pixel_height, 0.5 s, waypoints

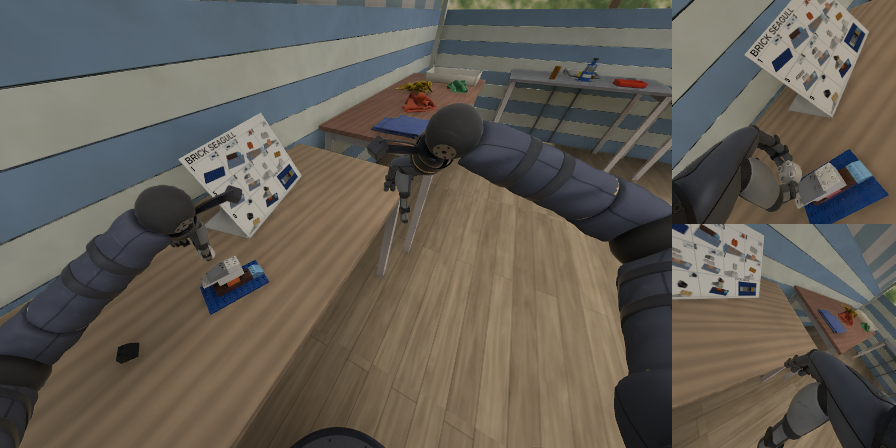R 137 320 433, 0 100 0, -11 0 99, 96, tips 15 -12 123, 21 106 124, 4 106 125, -13 107 122, -28 104 102. L -307 412 366, -1 100 1, 62 1 -78, 25, tips 15 -25 124, 24 -65 125, 6 -65 125, -10 -42 56, -22 -41 51. Base. Camera 561, 0 67 74, 100 0 0

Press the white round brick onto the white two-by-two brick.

R395200242 L226252122500499499486t500492498i499504499m500505498r500500500l500500500 B500500500
